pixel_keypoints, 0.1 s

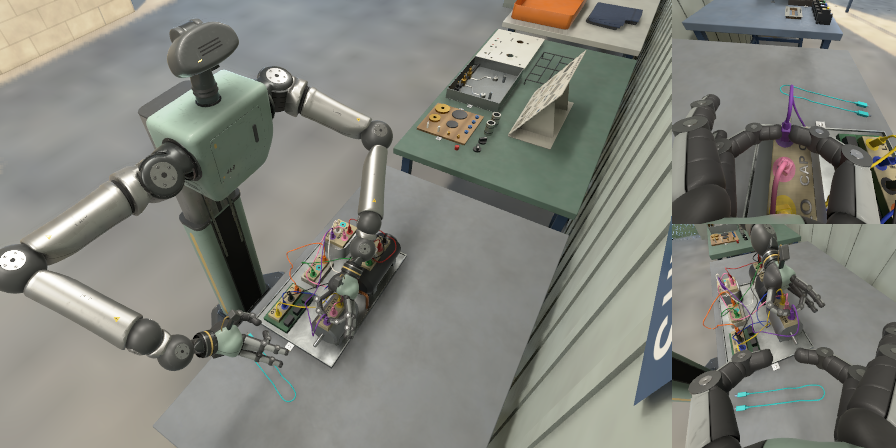R -184 265 1101, 71 -7 70, 60 57 -56, 22, tips 0 -21 129, 23 103 129, 0 19 131, -23 101 131. L -27 280 1242, -45 89 -11, -84 -38 40, 5, tips 0 14 129, 23 -78 145, 0 -9 131, -23 -78 145. Base. Camera 1247, -4 -66 -75

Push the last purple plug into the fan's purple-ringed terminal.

R386670500425645498431659502t500500500i500500500m500500500r500503497 L508588502485639502494648499t500502500i500500500m500498500r500500500 B500500500
